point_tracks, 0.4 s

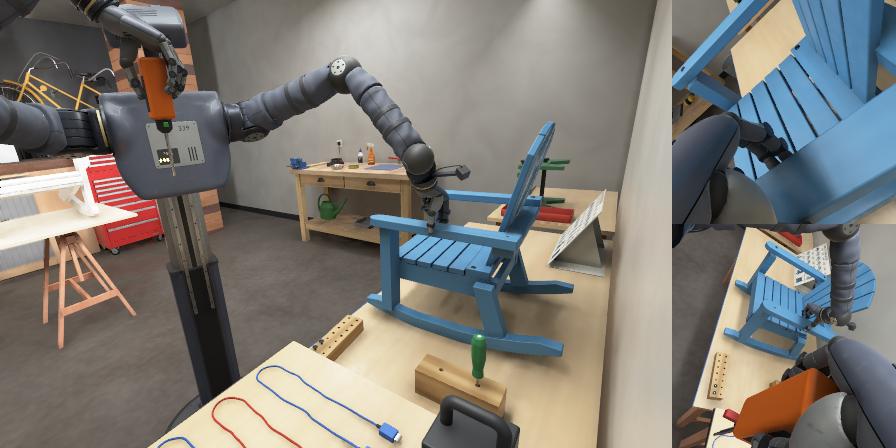R -343 -255 633, 7 95 30, 84 -22 49, 37, tips 21 20 124, 19 71 125, 3 73 126, -12 62 120, -28 67 109. L 278 6 908, 3 95 32, -62 27 -74, 50, tips 15 -13 124, 24 -78 125, 7 -78 126, -10 -43 56, -22 -42 51. Base. Camera 664, -7 -95 -30
0: (141.2, 19.6, 0.597)
1: (139.9, 90.7, 0.619)
2: (172.8, 90.1, 0.647)
3: (0.021, 0.020, 0.124)
4: (0.019, 0.071, 0.125)
5: (0.003, 0.073, 0.126)
6: (-0.012, 0.062, 0.120)
7: (-0.028, 0.067, 0.109)
10: (438.4, 182.4, 0.870)
11: (430.2, 228.8, 0.882)
12: (440.3, 221.9, 0.934)
13: (0.015, -0.013, 0.124)
14: (0.024, -0.078, 0.125)
15: (0.007, -0.078, 0.126)
16: (-0.010, -0.043, 0.056)
17: (-0.022, -0.042, 0.051)
base: (0.000, 0.000, 0.000)

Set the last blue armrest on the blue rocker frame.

0: (139.3, 19.4, 0.597)
1: (142.3, 90.4, 0.622)
2: (166.9, 90.0, 0.643)
3: (0.020, 0.049, 0.116)
4: (0.019, 0.056, 0.122)
5: (0.004, 0.060, 0.122)
6: (-0.011, 0.061, 0.120)
7: (-0.027, 0.067, 0.109)
10: (435.8, 178.6, 0.913)
11: (429.7, 222.3, 0.929)
12: (436.3, 217.2, 0.973)
13: (0.017, -0.040, 0.119)
14: (0.022, -0.064, 0.122)
15: (0.006, -0.064, 0.122)
base: (0.000, 0.000, -0.066)
